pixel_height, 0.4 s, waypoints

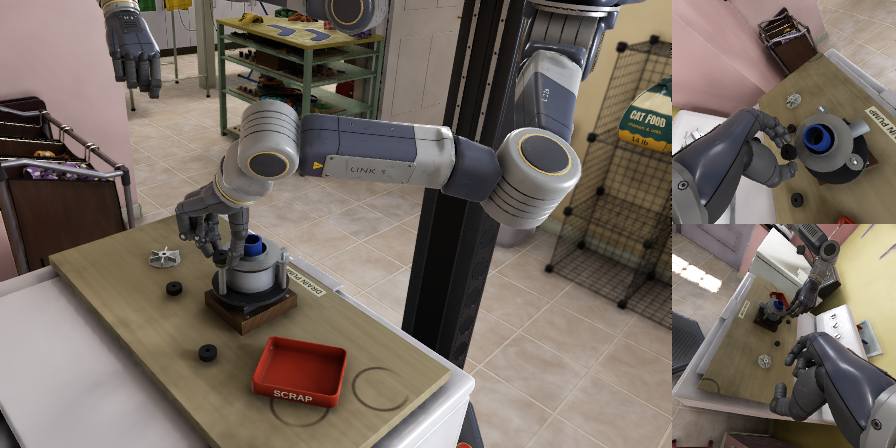R -311 294 927, 0 100 0, 53 0 -85, 16, tips 17 25 107, 17 68 108, 6 43 74, -10 40 66, -22 39 60. L -133 422 639, 0 100 0, 75 0 -66, 28, tips 15 -26 124, 24 -68 126, 7 -68 125, -10 -40 66, -21 -40 59. Base. Camera 567, 4 49 87, 100 -7 0

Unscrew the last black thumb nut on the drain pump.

R147096272t500499500i500500500m500500500r499500500l501500500 L220252143500580500500t499501500i500500500m500500500r500500500l500501500 B500500500
